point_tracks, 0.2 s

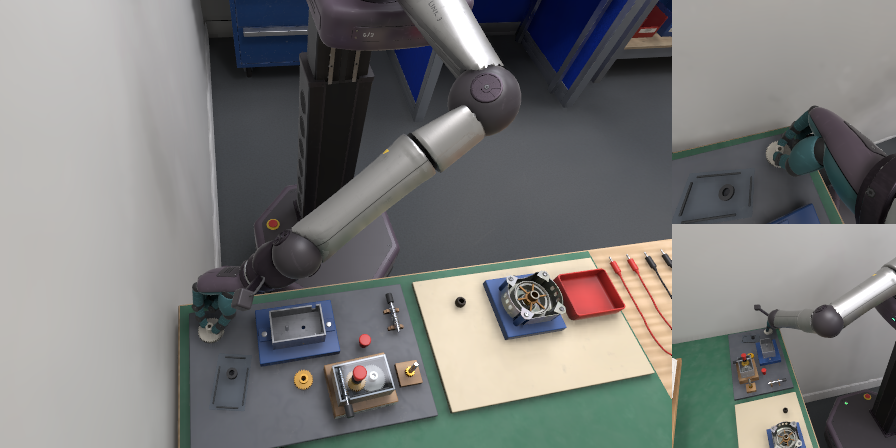R -223 176 777, -28 83 49, -90 -41 17, 2, tips 15 33 124, 16 56 126, 6 44 72, -10 40 63, -21 39 57. Camera 803, 9 -54 -83
0: (218.7, 269.9, 0.718)
1: (213.7, 325.4, 0.775)
2: (203.2, 319.9, 0.779)
3: (0.015, 0.033, 0.124)
4: (0.016, 0.056, 0.126)
5: (0.006, 0.044, 0.072)
6: (-0.010, 0.040, 0.063)
7: (-0.021, 0.039, 0.057)

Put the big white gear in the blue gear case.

0: (218.4, 270.0, 0.718)
1: (212.9, 325.2, 0.775)
2: (203.3, 320.2, 0.779)
3: (0.016, 0.041, 0.122)
4: (0.017, 0.049, 0.123)
5: (0.006, 0.044, 0.068)
6: (-0.010, 0.040, 0.061)
7: (-0.020, 0.040, 0.055)
